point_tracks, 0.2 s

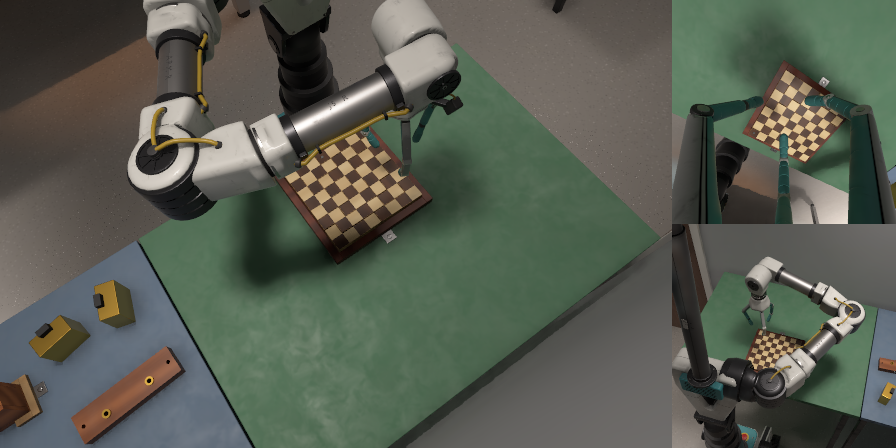R 115 -136 929, 7 40 91, -80 57 -19, 72, tips 0 -42 200, 37 21 200, -37 21 200. Base. Camera 961, -7 -39 -92
0: (400.1, 109.5, 0.820)
1: (416.3, 135.8, 0.938)
2: (377.4, 162.8, 0.921)
3: (0.000, -0.042, 0.200)
4: (0.037, 0.021, 0.200)
5: (-0.037, 0.021, 0.200)
base: (0.000, 0.000, 0.000)

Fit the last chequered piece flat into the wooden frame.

done
